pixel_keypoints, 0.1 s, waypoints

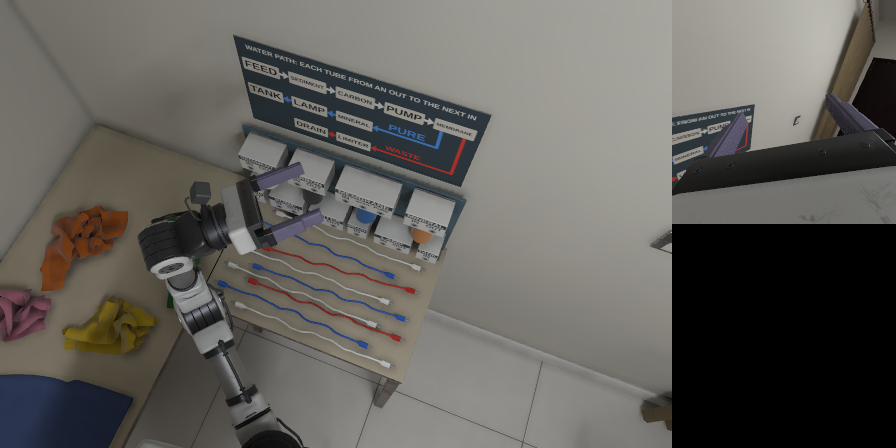R -48 -47 819, 93 -37 3, 27 63 -73, 110. Base. Camera 1535, -1 -40 -91

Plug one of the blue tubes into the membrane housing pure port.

R415506574452418592498477626 B500500500
